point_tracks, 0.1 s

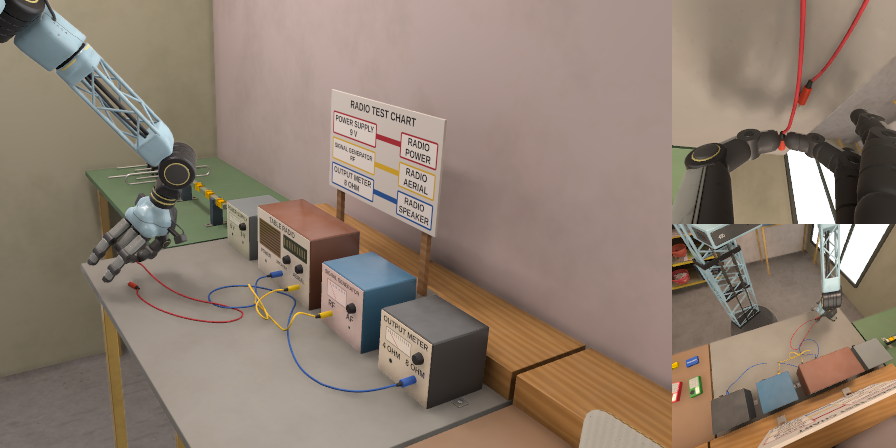R -482 85 1576, -47 78 42, -54 12 -83, 4, tips 0 -17 158, 30 95 176, 0 11 161, -30 94 176. Camera 680, 3 -94 -34
0: (151.8, 219.6, 1.526)
1: (138.0, 257.8, 1.586)
2: (130.1, 259.5, 1.566)
3: (0.000, -0.017, 0.158)
4: (0.030, 0.095, 0.176)
5: (0.000, 0.011, 0.161)
6: (-0.030, 0.094, 0.176)

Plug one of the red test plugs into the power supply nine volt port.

0: (155.7, 216.2, 1.523)
1: (145.1, 253.2, 1.591)
2: (137.5, 254.0, 1.577)
3: (0.000, -0.005, 0.150)
5: (0.000, -0.007, 0.149)
